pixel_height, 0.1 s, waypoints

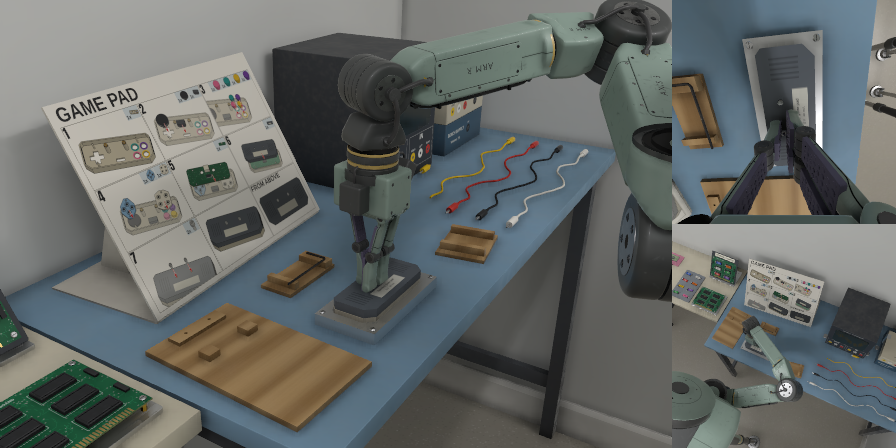R 46 435 818, 0 100 0, 78 0 -63, 5. Base. Camera 487, 0 41 91, 100 0 0

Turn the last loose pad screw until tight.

R369272052500522500495 B500500500
